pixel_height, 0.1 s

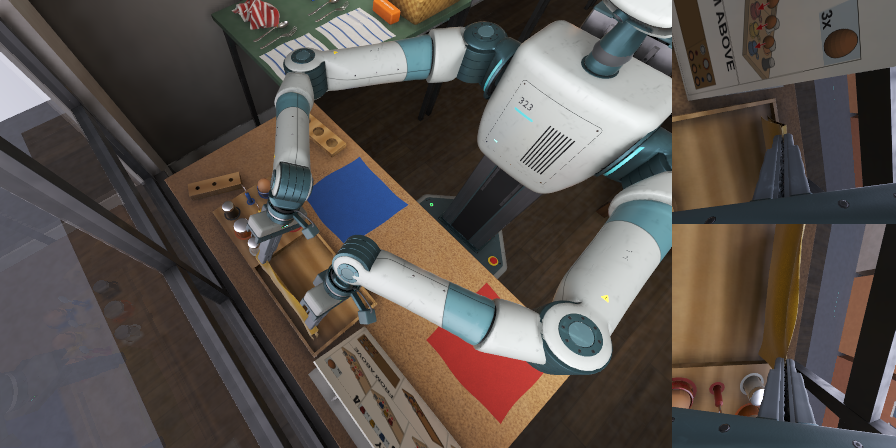R -186 747 258, -37 88 -29, -69 -47 -55, 2. L -59 751 99, -36 89 -29, -70 -46 -55, 2. Base. Camera 892, 0 91 42, 100 1 0

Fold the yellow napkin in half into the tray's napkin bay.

R263257141499500500501 L310322137500500500501 B500500500
